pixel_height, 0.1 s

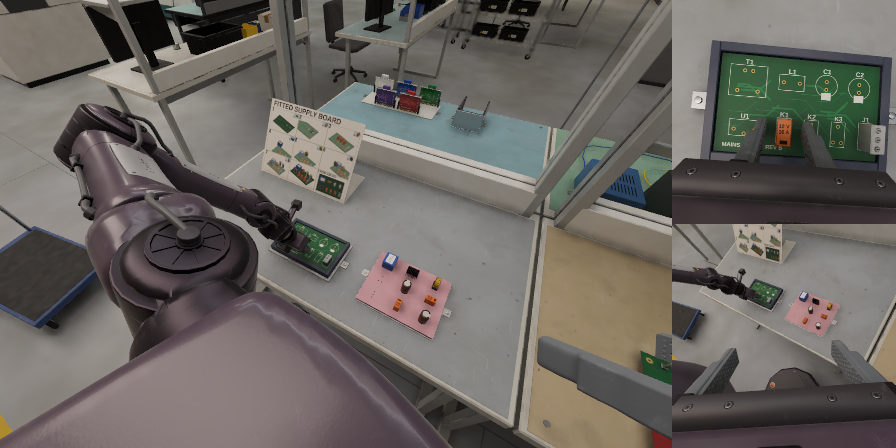R 210 211 58, -23 74 64, 97 22 9, 110. L -116 702 522, 21 92 34, 86 0 -51, 41. Base. Camera 742, 0 75 66, 100 0 0

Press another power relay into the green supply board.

R623354532500500500500 L299245043500500500501 B500500500
